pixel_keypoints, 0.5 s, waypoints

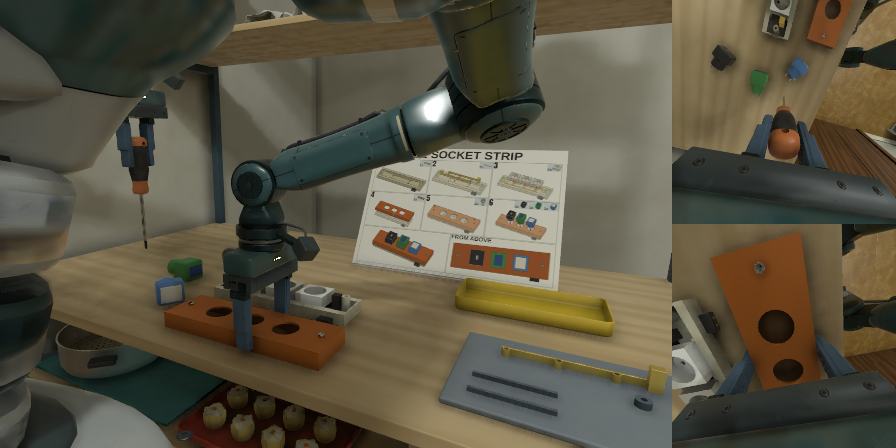R -103 149 582, -1 98 20, -44 17 -88, 78. L -353 -115 722, 1 98 20, -40 18 -90, 33. Base. Camera 281, 1 -98 -20

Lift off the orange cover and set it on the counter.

R427531501452630517400679481 L296298500298403521308402480 B499500500
